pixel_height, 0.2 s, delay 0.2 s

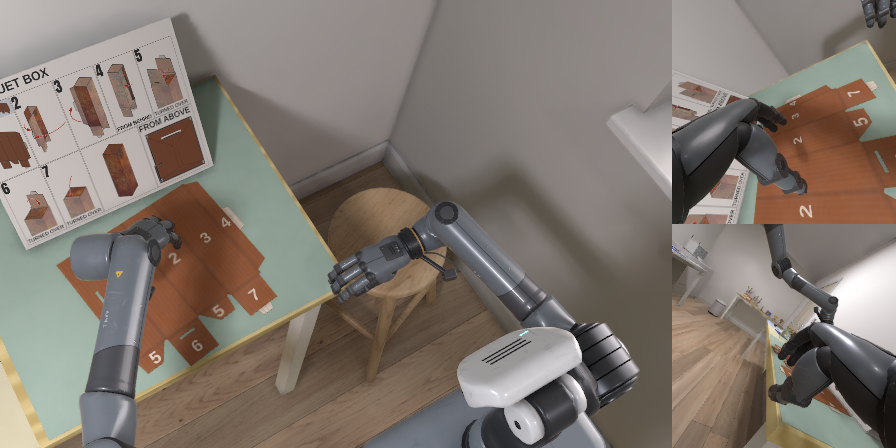R 221 1429 595, -53 79 -29, -70 -61 -38, 42, tips 17 18 124, 26 76 125, 6 76 125, -15 76 121. L -151 1377 613, 1 100 0, -50 0 -87, 88, tips 17 5 124, 28 -99 125, 6 -99 125, -17 -99 121. Base. Camera 1482, 12 88 46, 99 -13 0

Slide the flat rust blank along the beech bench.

R350291054500500500499t500499500i500500500m500499500r500500500 L156270051501530500501t500500500i500500500m500500500r500500500 B500500500
